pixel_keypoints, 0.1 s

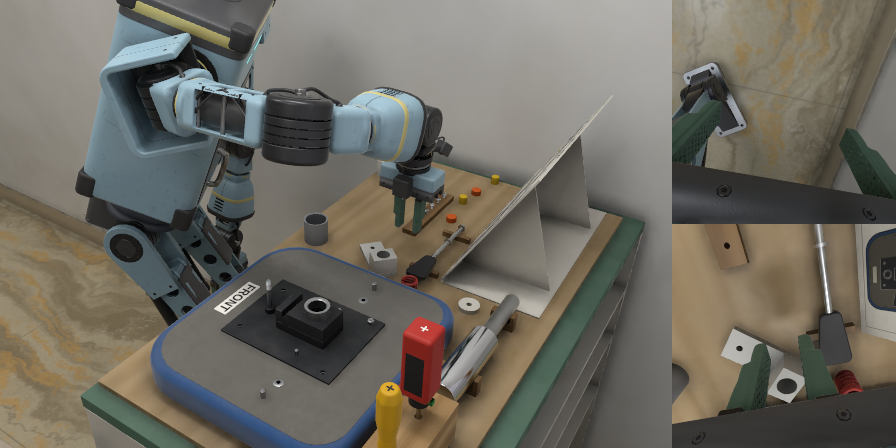R 138 -2 1329, -1 84 54, 82 32 -47, 27. L -320 201 2114, -3 79 61, 56 -49 67, 110. Base. Camera 1648, 0 -84 -54

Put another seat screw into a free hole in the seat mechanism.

R580403535565478534587489534 L392552500 B500500500
